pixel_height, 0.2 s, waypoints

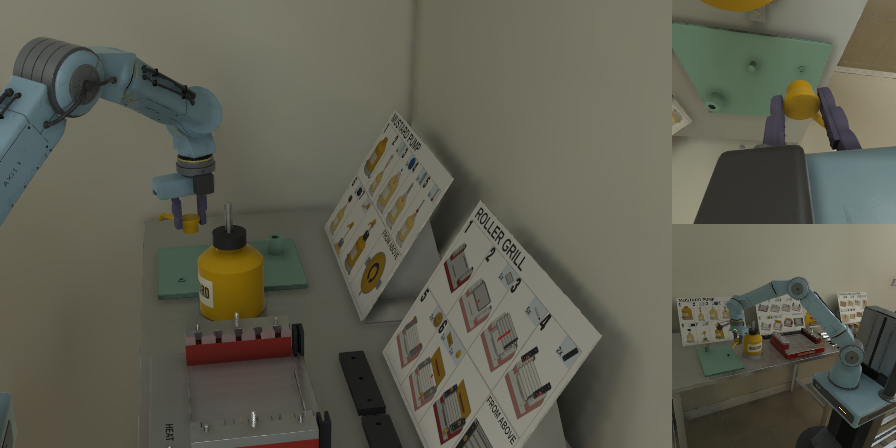R -244 635 1502, 0 100 0, -87 0 -49, 33. Base. Camera 784, 0 39 92, 100 -1 0

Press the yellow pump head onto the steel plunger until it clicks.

R205201190500479500491 B500500500
